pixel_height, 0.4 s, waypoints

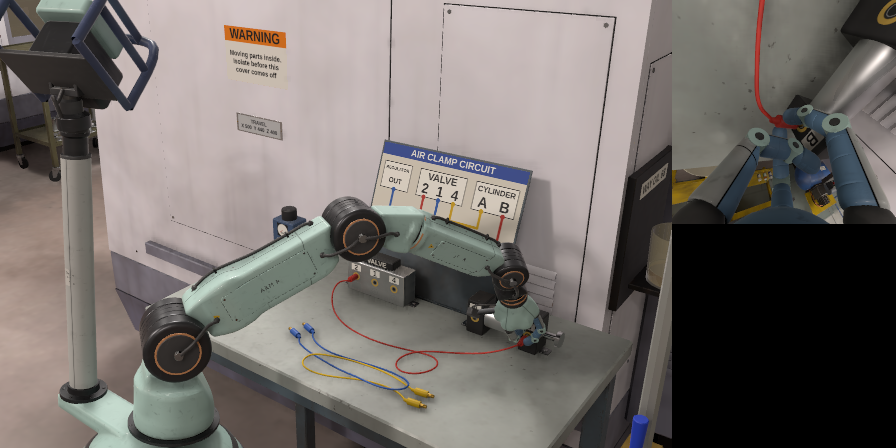R 403 906 1424, 27 90 33, 56 -43 71, 19, tips 0 28 101, 12 1 142, -12 1 142. Base. Camera 958, 0 40 92, 100 1 0

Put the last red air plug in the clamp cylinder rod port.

R523336052500500500485t500500500i480497488m520497488 B500500500
